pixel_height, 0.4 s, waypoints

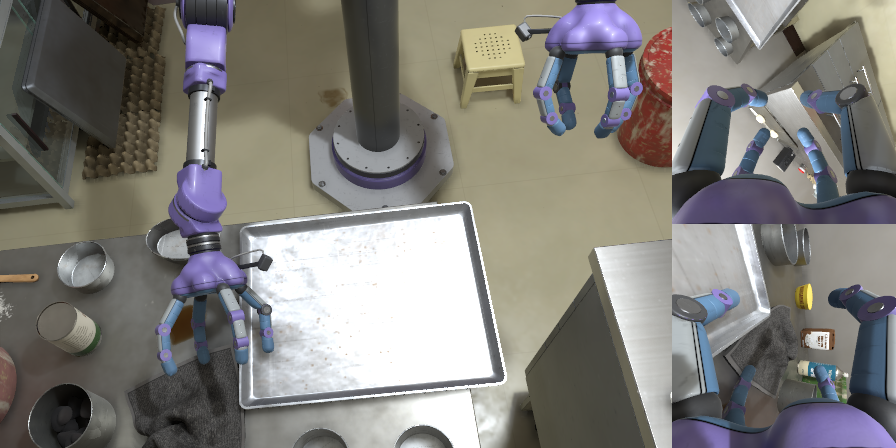R -305 1012 293, 14 38 -91, -79 -52 -34, 160, tips 0 -90 179, 90 0 179, 0 90 179, -88 1 179. L 321 810 595, -4 71 -71, -24 68 69, 70, tips 0 44 179, 44 0 179, 0 -45 179, -45 0 179. Camera 1094, -9 88 47, 99 10 0

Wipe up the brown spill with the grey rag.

R220331078511499502501t500500500i500500500m500500500r492496499 L584122285500500500499t500500500i500500500m500500500r500500500
